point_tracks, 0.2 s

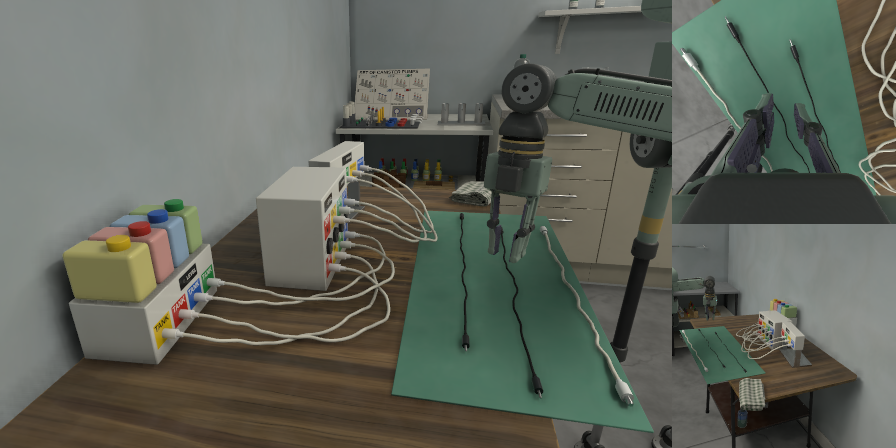R 278 35 739, -2 95 31, -78 -21 59, 26. Base. Camera 1229, -4 -93 -37
0: (516.3, 172.1, 0.701)
1: (519.9, 248.1, 0.725)
2: (491.3, 241.3, 0.752)
base: (0.000, 0.000, 0.000)

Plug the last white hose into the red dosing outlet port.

0: (545.6, 181.1, 0.661)
1: (550.3, 261.1, 0.684)
2: (517.9, 255.0, 0.707)
